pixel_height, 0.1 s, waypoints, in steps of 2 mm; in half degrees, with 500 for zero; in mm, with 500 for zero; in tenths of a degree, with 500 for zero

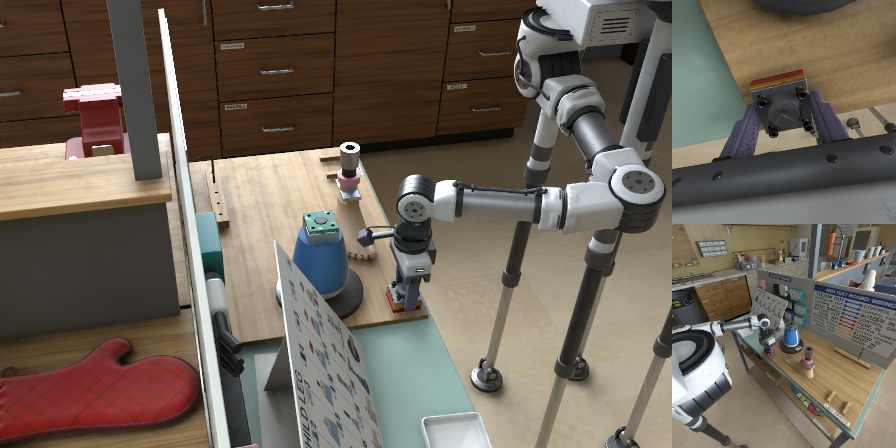R 161 1030 1103, 0 100 1, -20 -1 98, 53. Base. Camera 1865, 2 62 79, 100 -3 0

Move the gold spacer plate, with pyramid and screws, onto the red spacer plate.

R404292418500500500494 B500500500
